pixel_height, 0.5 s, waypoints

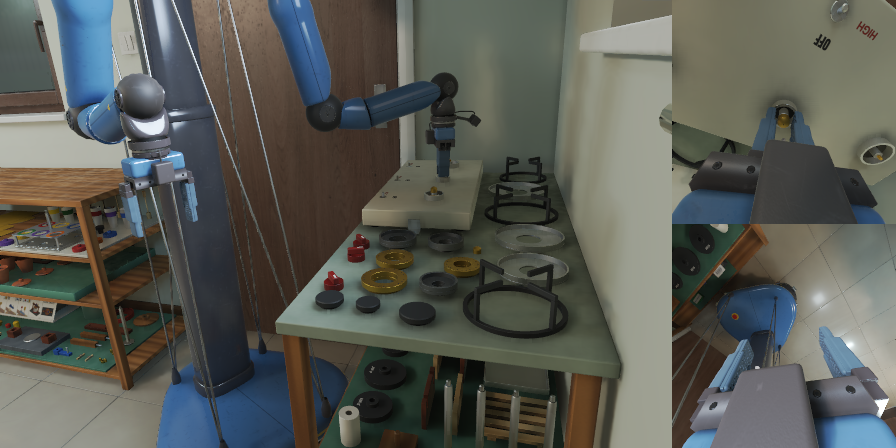R -333 255 825, 0 100 0, -73 0 -69, 94. L 276 305 1288, 0 100 0, 7 0 100, 24. Base. Camera 384, -2 32 95, 100 7 0

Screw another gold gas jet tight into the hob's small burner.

R164220129500500500500 L442170079500504500476 B500500500
